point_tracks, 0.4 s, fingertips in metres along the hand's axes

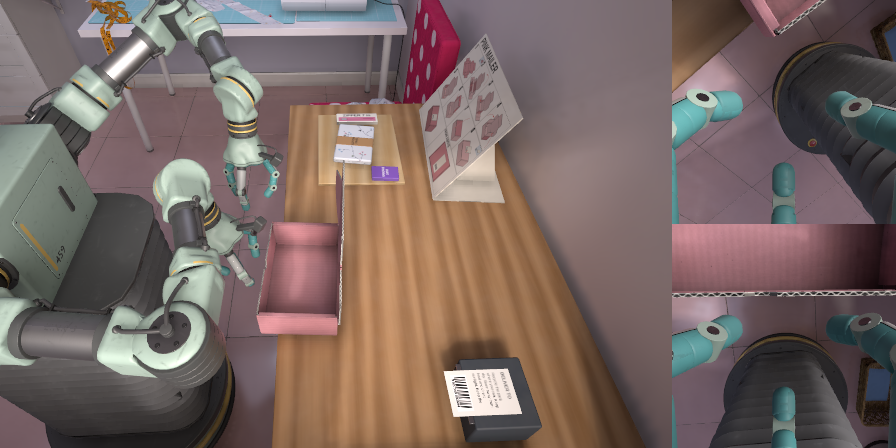R -193 90 872, 28 65 70, -51 72 -47, 64, tips 0 -40 147, 35 20 147, -35 20 146. L -196 -65 958, -2 83 56, -7 56 -83, 64, tips 0 40 146, 35 -20 146, -35 -20 147. Base. Camera 1586, 1 -66 -75
0: (214.1, 229.2, 0.788)
1: (254.1, 251.0, 0.892)
2: (229.2, 282.3, 0.853)
3 thumb: (0.000, -0.040, 0.147)
4 index: (0.035, 0.020, 0.147)
5 middle: (-0.035, 0.020, 0.146)
10: (243.8, 145.6, 0.891)
11: (244.7, 204.1, 0.924)
12: (253.6, 185.7, 0.993)
13 thumb: (0.000, 0.040, 0.146)
14 index: (0.035, -0.020, 0.146)
15 middle: (-0.035, -0.020, 0.147)
base: (0.000, 0.000, 0.000)

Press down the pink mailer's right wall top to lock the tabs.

0: (233.2, 234.6, 0.817)
1: (269.6, 254.5, 0.922)
2: (247.0, 285.3, 0.882)
10: (218.4, 123.0, 0.935)
11: (233.4, 176.7, 0.988)
12: (220.3, 159.8, 1.041)
14 index: (0.034, -0.020, 0.146)
15 middle: (-0.035, -0.021, 0.147)
